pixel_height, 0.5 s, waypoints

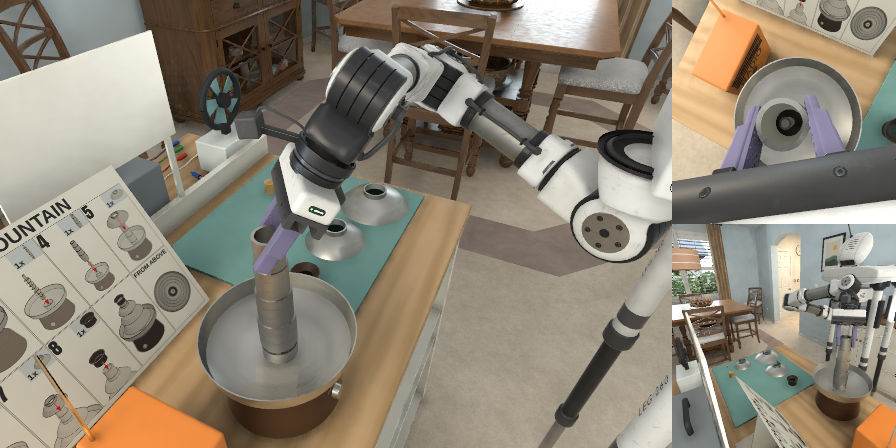R -86 359 405, -52 84 -12, -21 0 98, 38. Base. Camera 654, 0 62 79, 100 0 0

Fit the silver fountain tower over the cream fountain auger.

R264251292500500500528 B500500500
